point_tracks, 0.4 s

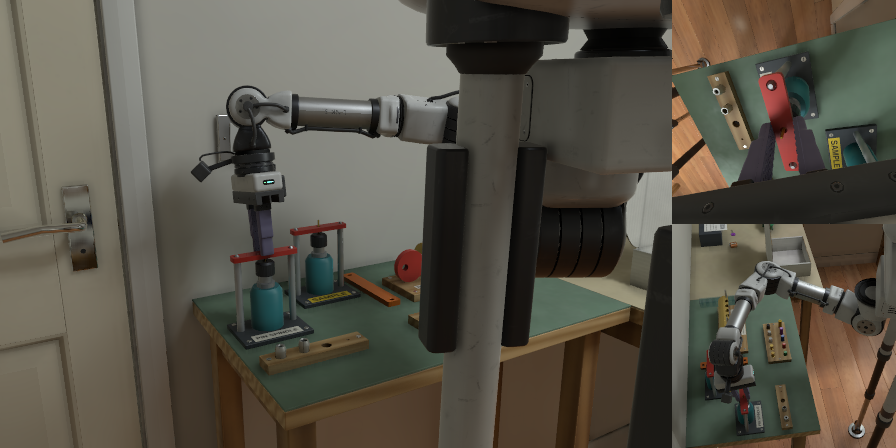R -119 37 959, 10 99 13, -47 -7 88, 21. Base. Camera 420, -1 -97 -25
0: (253.8, 172.5, 0.943)
1: (266.8, 247.2, 0.940)
2: (257.7, 244.6, 0.977)
base: (0.000, 0.000, 0.000)

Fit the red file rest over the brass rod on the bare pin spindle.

0: (253.9, 173.0, 0.944)
1: (268.8, 248.2, 0.933)
2: (255.9, 244.6, 0.984)
